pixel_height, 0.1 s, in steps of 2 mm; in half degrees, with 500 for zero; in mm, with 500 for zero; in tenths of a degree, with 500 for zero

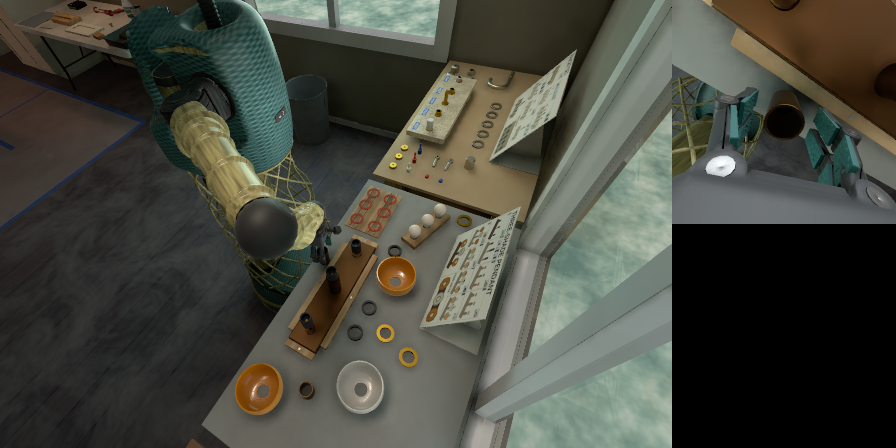R -158 1076 687, 1 100 0, -23 0 -97, 72. Base. Camera 1144, -8 80 60, 100 10 0

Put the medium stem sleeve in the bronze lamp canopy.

R321250034500501500465 B500500500
